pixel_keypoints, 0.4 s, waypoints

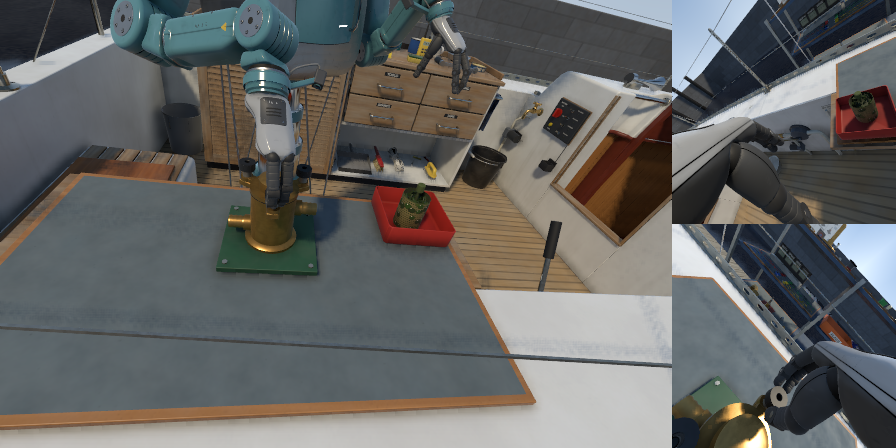R -96 -52 490, -20 75 63, 22 66 -72, 28, tips 14 25 124, 24 67 125, 7 68 125. L 259 -369 805, -19 75 63, -73 -54 43, 96, tips 15 12 123, 21 -106 124, 4 -106 125. Base. Camera 464, 19 -75 -63

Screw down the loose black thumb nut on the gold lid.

R445339504423440480452459527t501497500i500503500m500502500 L619205499 B500500500
